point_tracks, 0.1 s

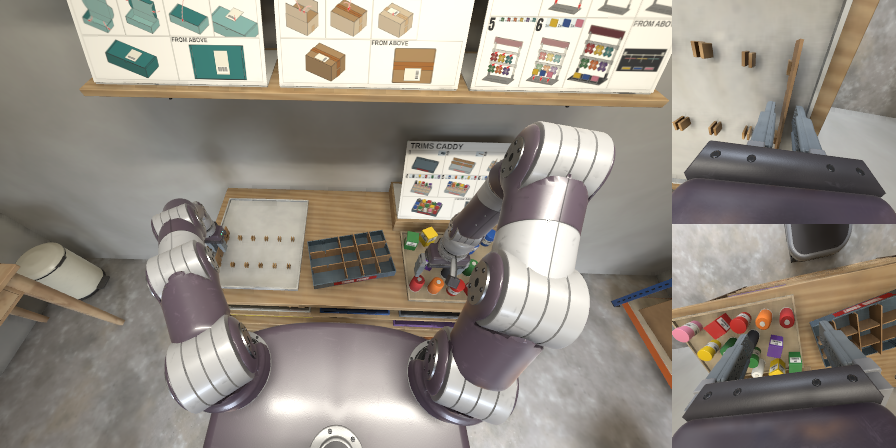R 289 138 763, 0 57 82, -100 -3 2, 94. L -449 91 1015, 1 56 83, -100 -2 2, 26. Base. Camera 1755, 0 -57 -82
0: (449.1, 250.7, 0.664)
1: (454.1, 271.3, 0.762)
2: (414.6, 269.9, 0.764)
10: (206.0, 230.1, 0.915)
11: (213.0, 246.5, 1.015)
12: (224.7, 246.8, 1.014)
base: (0.000, 0.000, 0.000)

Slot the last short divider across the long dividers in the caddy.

0: (449.1, 250.8, 0.664)
1: (454.1, 271.3, 0.762)
2: (414.6, 269.8, 0.765)
10: (206.2, 230.1, 0.915)
11: (216.2, 246.6, 1.015)
12: (221.4, 246.7, 1.015)
